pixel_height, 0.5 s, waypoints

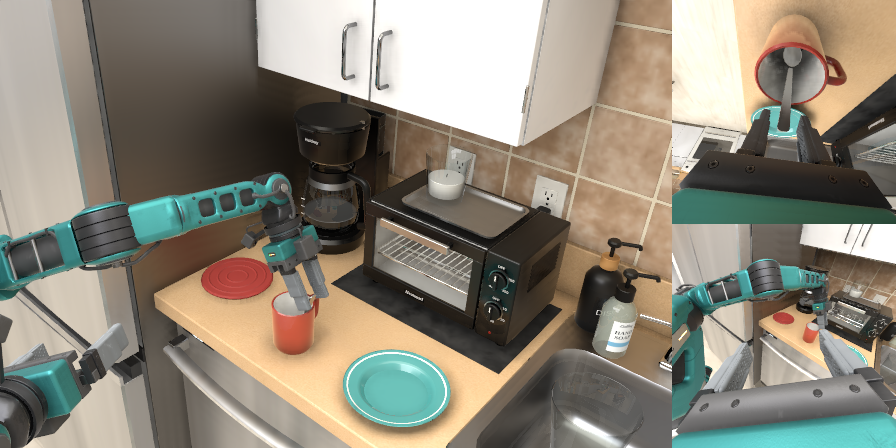R -291 519 594, 11 25 96, 94 -33 -2, 94. L -26 710 963, 37 88 -29, 62 0 78, 39. Camera 838, 1 50 87, 100 -3 0

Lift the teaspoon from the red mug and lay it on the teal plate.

R077348319 L311296128500499500461
